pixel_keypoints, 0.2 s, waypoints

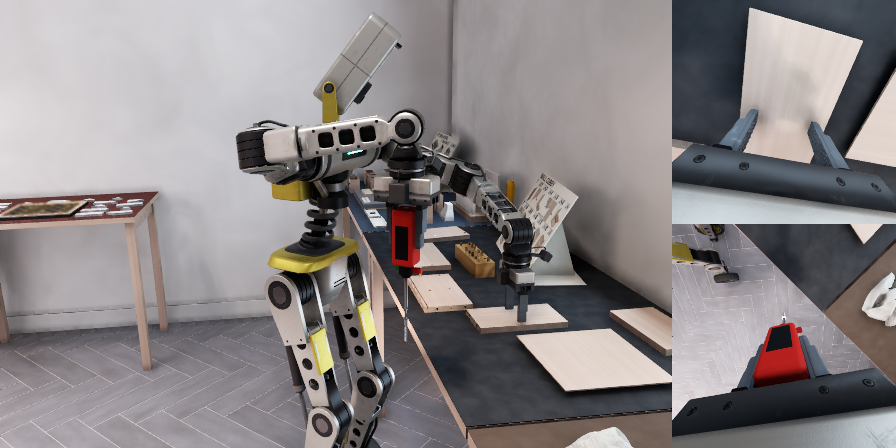R 131 30 1106, 2 97 25, 86 10 -49, 42. L 451 218 1497, 5 97 25, 10 25 -96, 70. Base. Camera 1432, -3 -97 -25

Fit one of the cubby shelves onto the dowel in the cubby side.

R570427499557519497582524501 L664570501669647503657628498 B500500500
